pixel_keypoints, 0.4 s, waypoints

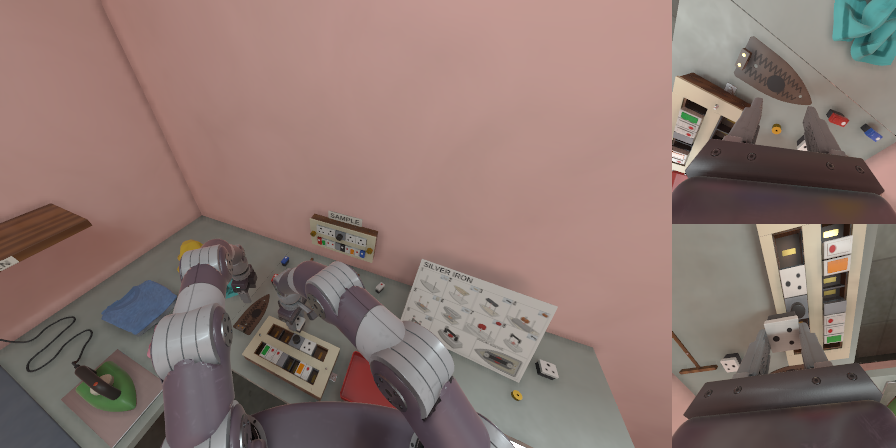R -139 340 789, 1 77 64, -40 59 -70, 42. L -345 275 896, 0 76 65, -1 -65 76, 58. Base. Camera 914, 0 -77 -64

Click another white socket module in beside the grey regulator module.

R441628530450644522442663533 L405573500416589500411614500 B500500500
